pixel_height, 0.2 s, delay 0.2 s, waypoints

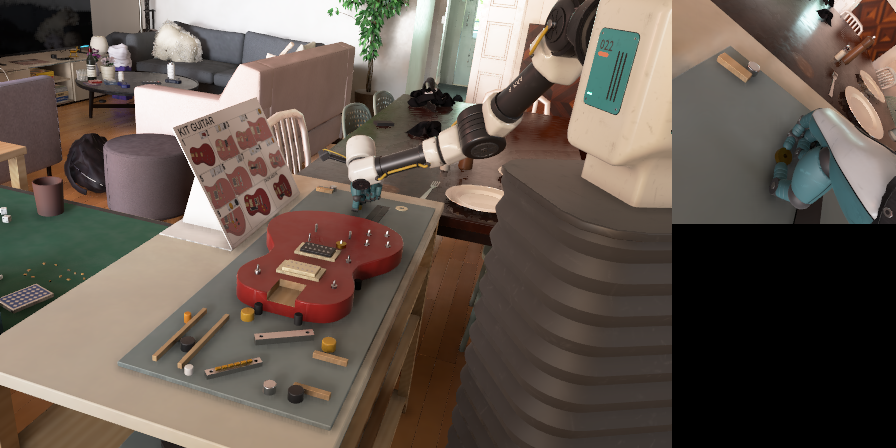R 115 598 1495, 0 100 1, 31 -1 95, 9, tips 17 29 107, 18 63 108, 6 43 74, -10 40 66, -22 39 60. Base. Camera 604, 3 40 92, 100 -9 0

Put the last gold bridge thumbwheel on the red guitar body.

R358205016499499500491t500505497i501494497m500500495r500500495l502501495 B500500500
